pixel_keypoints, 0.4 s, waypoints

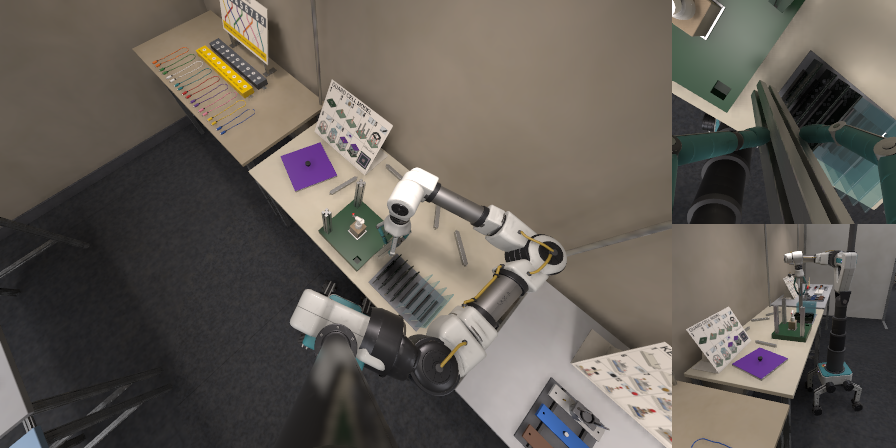R 204 80 893, 7 50 87, 76 54 -37, 30, tips 0 -20 198, 18 12 201, -19 11 202. Base. Head 24 69. Camera 1998, 0 -36 -93

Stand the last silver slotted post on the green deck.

R531514559525531548532540554t500505498i480495494m520495494 B500500500
